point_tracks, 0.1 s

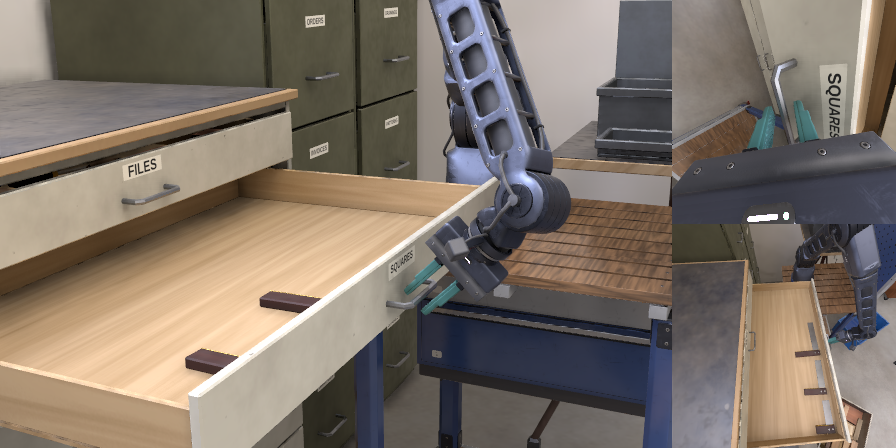R 126 107 1272, -62 61 50, -65 -75 11, 28. Camera 1328, -2 -96 -27
0: (477.8, 247.3, 1.211)
1: (431.4, 307.9, 1.269)
2: (410.0, 283.2, 1.275)

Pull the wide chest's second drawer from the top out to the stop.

0: (487.0, 239.6, 1.202)
1: (439.9, 301.0, 1.260)
2: (418.3, 276.1, 1.265)
